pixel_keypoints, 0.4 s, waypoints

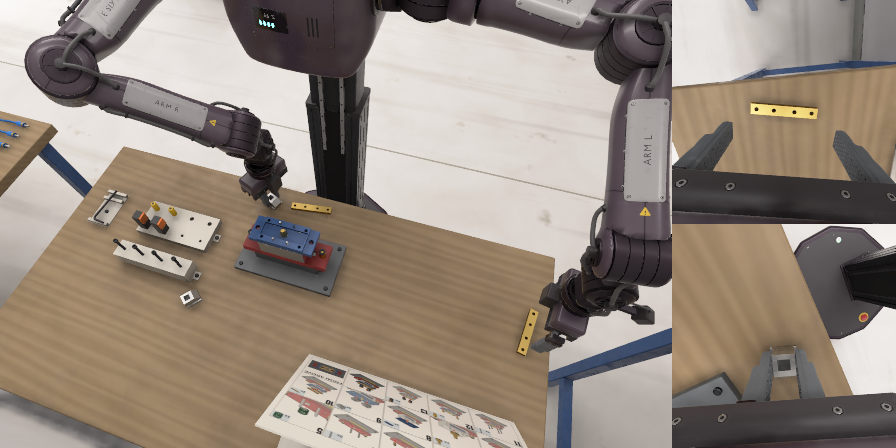R -169 -67 1005, 3 49 87, 63 -68 37, 23. L 409 186 755, 3 50 87, -48 77 -42, 108. Base. Camera 857, -3 -49 -87

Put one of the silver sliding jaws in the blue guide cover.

R423407470429456478435448469 L739611499 B500500501
